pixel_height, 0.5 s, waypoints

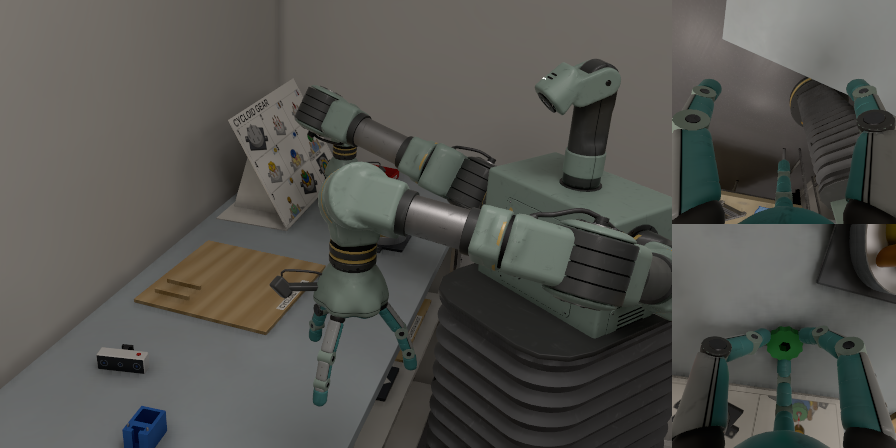R 41 823 1846, 0 100 0, -59 0 -81, 37, tips 0 -26 146, 24 14 146, -22 13 146. L 35 611 881, 0 100 0, -55 0 83, 142, tips 0 82 147, 71 -41 147, -71 -41 147. Base. Camera 842, 1 42 91, 100 -3 0

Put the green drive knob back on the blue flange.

R354186100500497500485t500511496i487492495m514492494 L348361231500500500500 B500500500
